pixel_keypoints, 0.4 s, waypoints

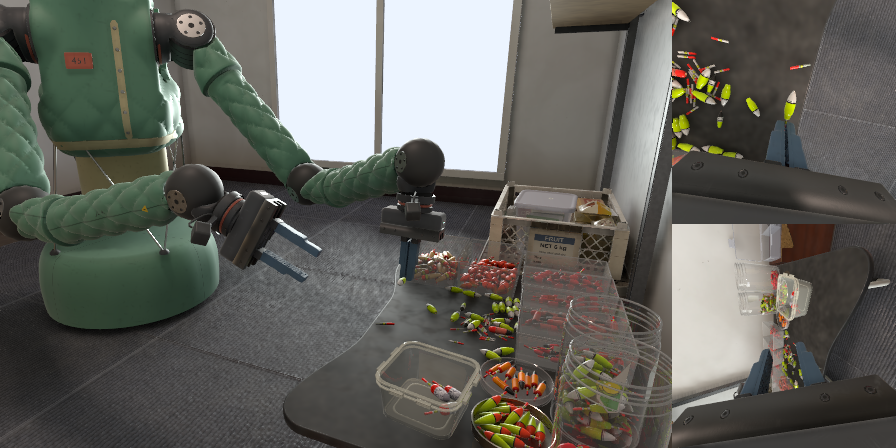R -45 57 676, 84 51 -16, -48 85 20, 34. L 135 93 861, -7 98 21, -90 -15 40, 2. Camera 684, -1 -95 -30

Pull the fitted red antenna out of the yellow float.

R411500498 L574490366553596341561599337
